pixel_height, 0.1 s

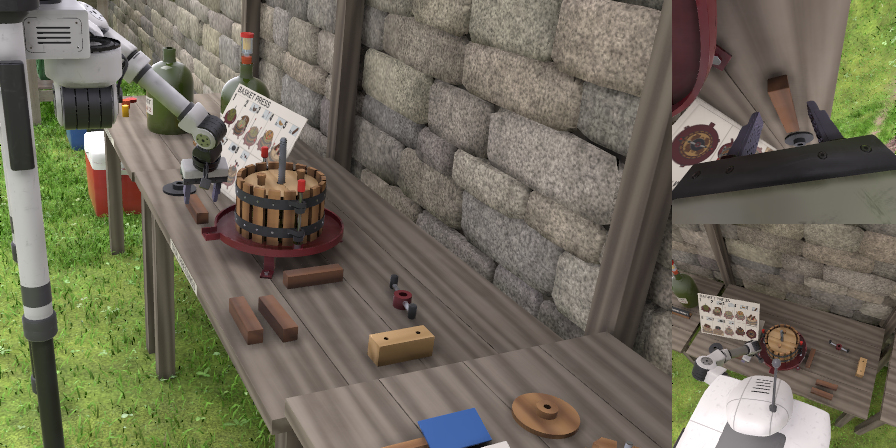R -299 723 1794, -16 91 39, -92 0 -38, 63. Base. Camera 794, 3 40 92, 100 -7 0

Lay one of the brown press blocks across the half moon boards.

R200202051500499500500 B500500500
